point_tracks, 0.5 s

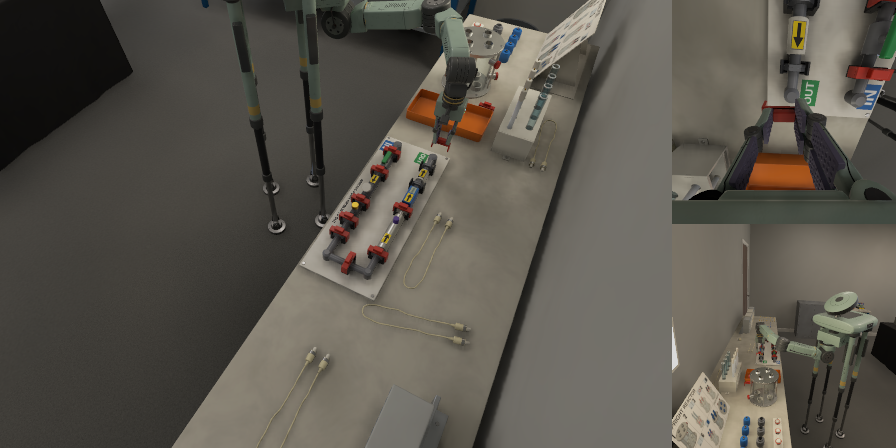R 344 -280 1376, 0 59 81, -91 -34 25, 27. Base. Camera 1080, -1 -59 -81
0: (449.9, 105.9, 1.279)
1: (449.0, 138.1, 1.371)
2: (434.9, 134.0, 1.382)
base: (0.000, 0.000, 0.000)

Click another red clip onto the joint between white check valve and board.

0: (437.2, 121.6, 1.276)
1: (433.1, 151.8, 1.370)
2: (427.1, 149.7, 1.376)
